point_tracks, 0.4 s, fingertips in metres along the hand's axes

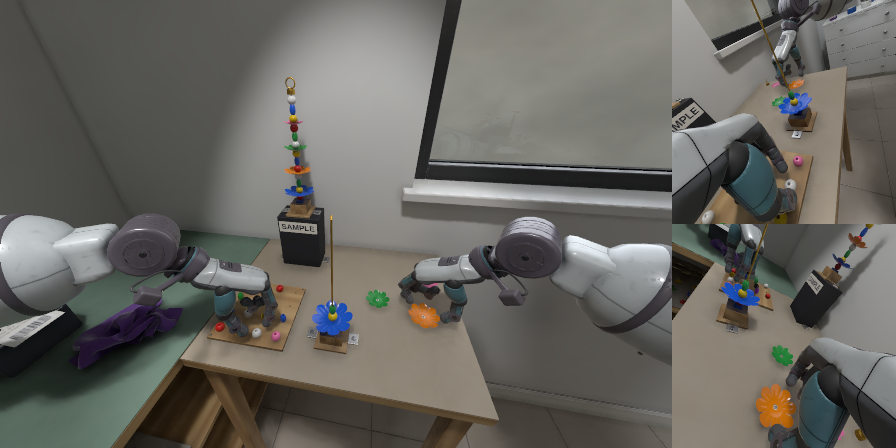R 215 200 533, 0 86 50, -78 -32 54, 40, tips 22 17 145, 22 100 147, 9 54 93. L -174 212 478, 7 92 39, -87 25 -43, 13, tips 21 -34 153, 23 -82 155, 9 -54 93. Base. Head 10 30. Camera 1268, 0 -87 -50
0: (437.2, 268.7, 0.472)
1: (438.5, 313.9, 0.516)
2: (413.3, 300.7, 0.549)
3 thumb: (0.022, 0.017, 0.145)
4 index: (0.022, 0.100, 0.147)
5 middle: (0.009, 0.054, 0.093)
10: (240.5, 275.9, 0.431)
11: (245.5, 325.8, 0.471)
12: (261.6, 318.9, 0.485)
13 thumb: (0.021, -0.034, 0.153)
14 index: (0.023, -0.082, 0.155)
15 middle: (0.009, -0.054, 0.093)
base: (0.000, 0.000, 0.000)
head: (0.171, 0.522)

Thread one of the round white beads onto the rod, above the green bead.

0: (437.3, 268.7, 0.472)
1: (438.7, 314.0, 0.516)
2: (413.2, 300.7, 0.549)
3 thumb: (0.021, 0.016, 0.146)
5 middle: (0.009, 0.054, 0.094)
10: (241.1, 276.8, 0.432)
11: (245.8, 326.6, 0.472)
12: (261.9, 319.7, 0.486)
14 index: (0.023, -0.081, 0.155)
